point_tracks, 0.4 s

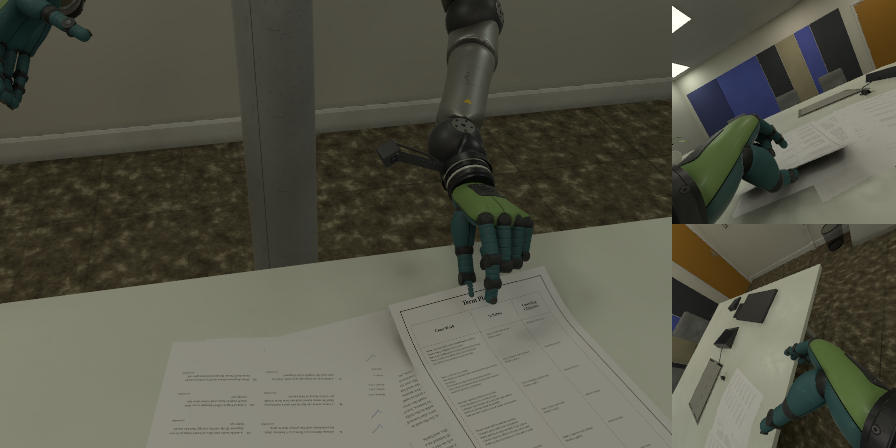R -354 -195 822, 58 71 -41, -80 59 -11, 96, tips 15 -12 123, 21 106 124, 4 106 125, -13 107 122, -28 104 102. L 165 76 786, -5 99 -13, -29 11 95, 22, tips 15 -21 126, 15 -73 127, 6 -43 72, -10 -40 62, -21 -39 57. Camera 1315, 0 -81 -59
0: (1.5, 2.4, 0.870)
1: (80.3, 32.6, 0.828)
2: (-1.4, 87.8, 0.815)
3: (0.015, -0.012, 0.123)
4: (0.021, 0.106, 0.124)
5: (0.004, 0.106, 0.125)
6: (-0.013, 0.107, 0.122)
7: (-0.028, 0.104, 0.102)
10: (481.2, 186.2, 0.801)
11: (470.3, 289.6, 0.806)
12: (488.1, 289.0, 0.766)
13: (0.015, -0.021, 0.126)
14: (0.015, -0.073, 0.127)
15: (0.006, -0.043, 0.072)
16: (-0.010, -0.040, 0.062)
17: (-0.021, -0.039, 0.057)

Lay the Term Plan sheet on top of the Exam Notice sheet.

0: (1.5, 2.3, 0.871)
1: (80.2, 32.6, 0.828)
2: (-1.5, 87.7, 0.816)
10: (461.0, 155.3, 0.840)
11: (447.8, 254.5, 0.852)
12: (469.9, 251.4, 0.797)
13: (0.015, -0.011, 0.124)
14: (0.014, -0.083, 0.125)
15: (0.006, -0.043, 0.074)
16: (-0.010, -0.040, 0.065)
17: (-0.021, -0.039, 0.059)
